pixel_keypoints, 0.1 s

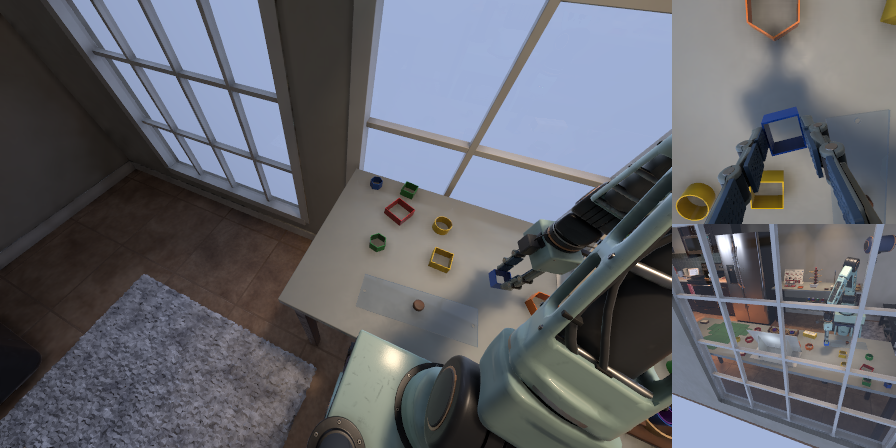R 446 133 636, -1 57 82, -20 80 -56, 40. Base. Camera 710, 0 -57 -82

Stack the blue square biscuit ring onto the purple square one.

R729566461690582463694610470
